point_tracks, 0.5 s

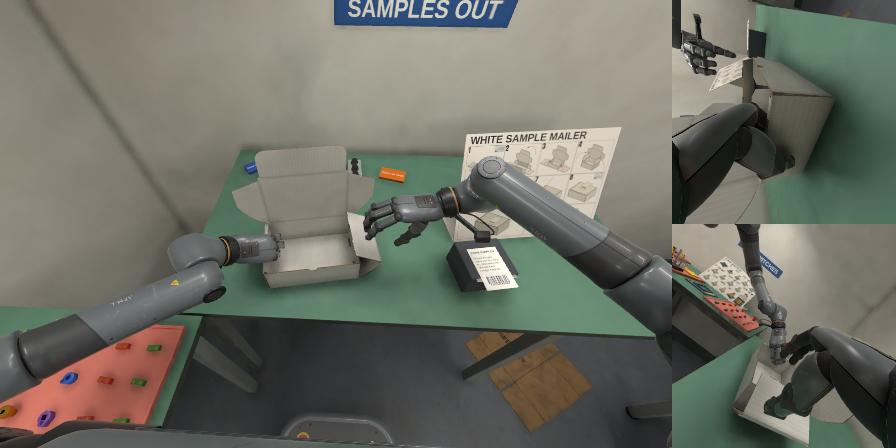R 112 29 612, -50 57 65, -86 -29 -41, 67, tips 17 5 124, 27 89 125, 6 89 125, -16 89 121. L -181 66 723, -3 -5 100, -100 4 -3, 5, tips 17 -35 124, 24 -57 124, 6 -56 124, -13 -55 122. Base. Head 3 50. Camera 648, 0 -64 -77
0: (421.7, 202.8, 0.534)
1: (398.9, 240.6, 0.630)
2: (368.6, 230.2, 0.594)
3: (0.017, 0.005, 0.124)
4: (0.027, 0.089, 0.125)
5: (0.006, 0.089, 0.125)
6: (-0.016, 0.089, 0.121)
10: (256.0, 255.0, 0.604)
11: (262.9, 247.8, 0.723)
12: (272.3, 247.4, 0.724)
13: (0.017, -0.035, 0.124)
14: (0.024, -0.057, 0.124)
15: (0.006, -0.056, 0.124)
16: (-0.013, -0.055, 0.122)
base: (0.000, 0.000, 0.000)
head: (0.050, 0.872)

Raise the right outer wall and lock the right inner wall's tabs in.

0: (414.4, 207.6, 0.600)
1: (387.1, 237.2, 0.697)
2: (362.6, 222.1, 0.657)
5: (0.006, 0.090, 0.125)
10: (256.5, 256.1, 0.607)
11: (264.3, 248.7, 0.726)
12: (271.7, 248.4, 0.727)
13: (0.018, -0.049, 0.119)
14: (0.023, -0.050, 0.122)
15: (0.006, -0.053, 0.123)
16: (-0.013, -0.052, 0.121)
